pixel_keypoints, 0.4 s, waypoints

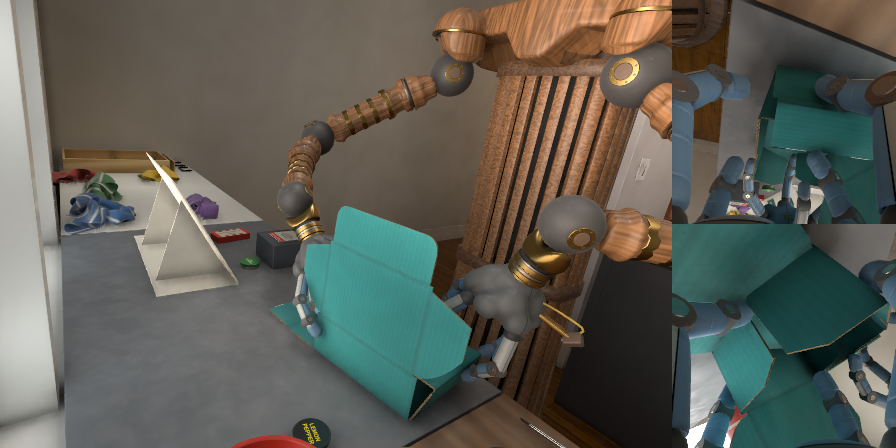R 22 189 792, 40 87 -29, 55 -48 -68, 93, tips 0 -53 179, 97 0 179, 0 60 179, -83 0 179. L 220 215 684, -38 76 53, 8 59 -80, 113, tips 0 53 182, 55 0 179, 0 -79 179, -59 -9 180. Base. Camera 1323, 11 -95 -29

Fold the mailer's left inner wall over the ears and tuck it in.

R487558500495649503528622497t500493502i499499500m500500500r499501499 L662613500634722510611639491t500490498i500500500m500500500r508511499 B500500500
